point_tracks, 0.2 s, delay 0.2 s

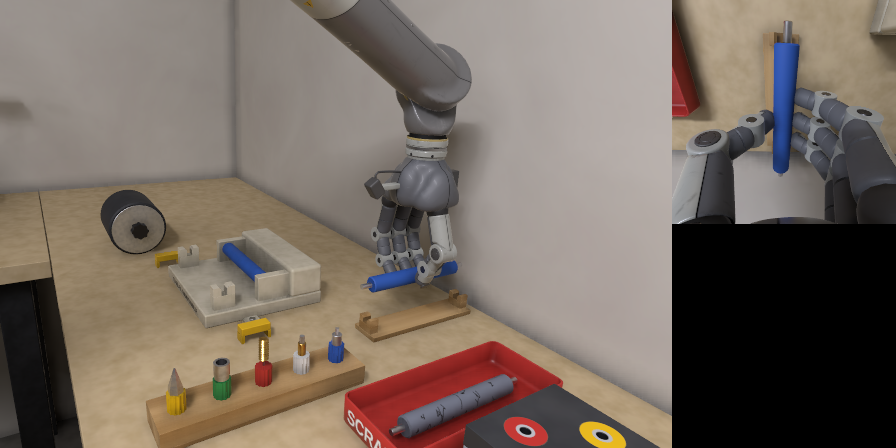R 122 69 761, -4 95 30, -50 -28 82, 17, tips 0 -22 175, 30 18 178, 0 19 178, -30 19 178. Base. Camera 1175, 5 -95 -30
0: (420.8, 192.5, 0.725)
1: (421.2, 271.6, 0.746)
2: (406.1, 263.2, 0.776)
3: (0.000, -0.022, 0.175)
4: (0.030, 0.018, 0.178)
5: (0.000, 0.019, 0.178)
6: (-0.030, 0.019, 0.178)
base: (0.000, 0.000, 0.000)

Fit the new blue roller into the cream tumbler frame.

0: (375.1, 170.2, 0.725)
1: (371.6, 248.7, 0.750)
2: (367.9, 243.8, 0.771)
3: (0.000, 0.010, 0.159)
4: (0.030, 0.000, 0.171)
5: (0.000, 0.001, 0.171)
6: (-0.030, 0.002, 0.171)
